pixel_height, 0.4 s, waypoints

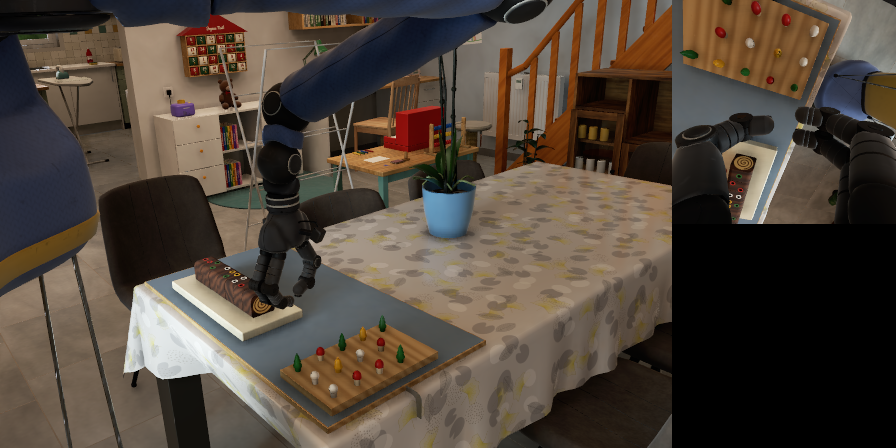R -107 505 1011, 1 100 -1, -61 0 -80, 23, tips 0 -23 159, 15 22 160, -15 22 160. Camera 670, -1 34 94, 100 4 0

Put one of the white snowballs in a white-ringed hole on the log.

R302319147501493500501t500500500i500501500m500501500
